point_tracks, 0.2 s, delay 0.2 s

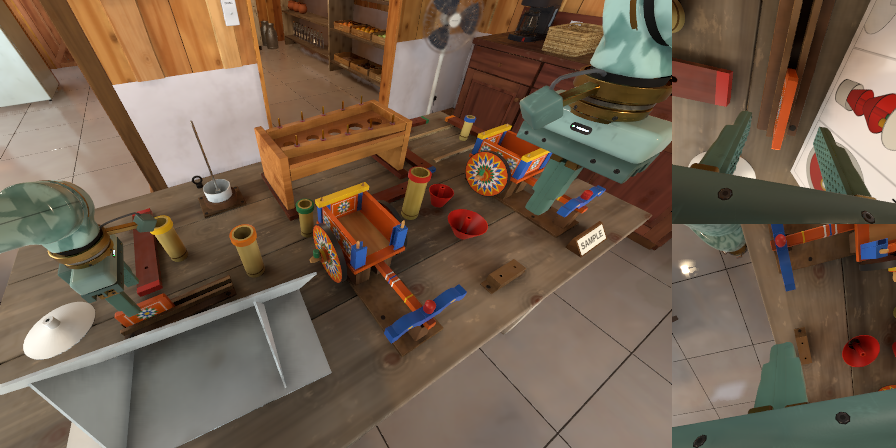R 265 -28 352, 1 71 71, -49 -61 62, 0. L -380 130 503, -1 71 70, 49 62 -61, 60. Base. Head 0 45. Camera 548, 0 -71 -71
0: (602.2, 108.6, 0.267)
1: (546.6, 206.1, 0.346)
2: (531.8, 197.5, 0.358)
10: (89.5, 252.3, 0.418)
11: (130.5, 310.9, 0.478)
12: (129.3, 277.4, 0.527)
base: (0.000, 0.000, 0.000)
head: (0.001, 0.786)

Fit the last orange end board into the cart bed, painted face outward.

0: (602.1, 108.6, 0.267)
1: (546.6, 206.2, 0.345)
2: (531.8, 197.5, 0.358)
10: (100.3, 267.4, 0.443)
11: (138.4, 315.9, 0.510)
12: (136.9, 293.1, 0.545)
